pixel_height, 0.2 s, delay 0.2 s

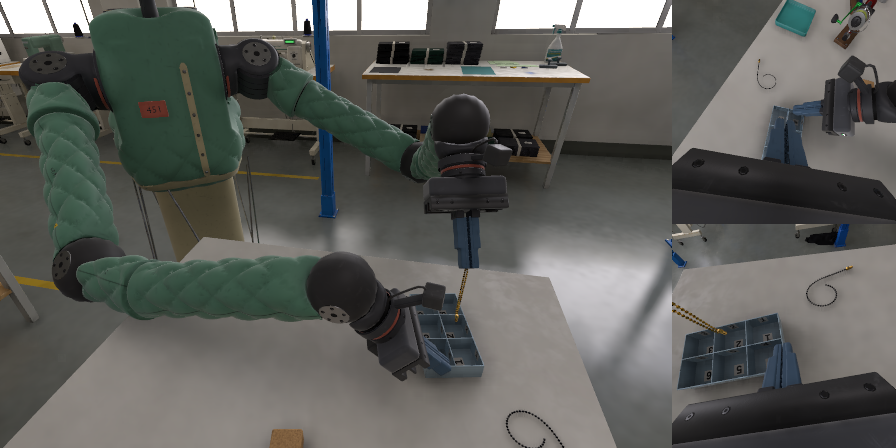R 141 463 348, 68 73 0, 0 0 -100, 0. L 185 333 426, 0 77 -63, -100 0 0, 3. Camera 495, -1 53 85, 100 3 0

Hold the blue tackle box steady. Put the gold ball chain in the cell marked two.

R439363033500500500499 L465272138500500500503
